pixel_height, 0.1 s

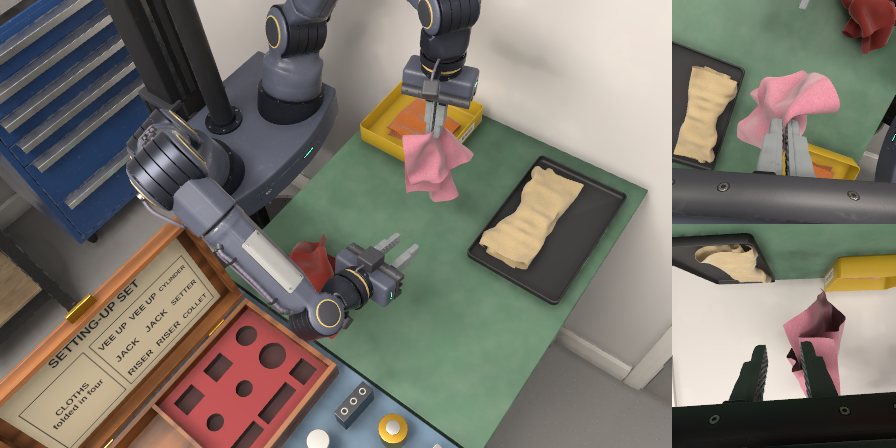R 23 918 556, 64 29 71, -75 6 66, 30. L 86 778 701, -7 99 -12, -92 -2 39, 3. Camera 1091, -9 83 55, 99 10 0

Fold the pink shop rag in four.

R406241171514504493500 L435127320498510502503
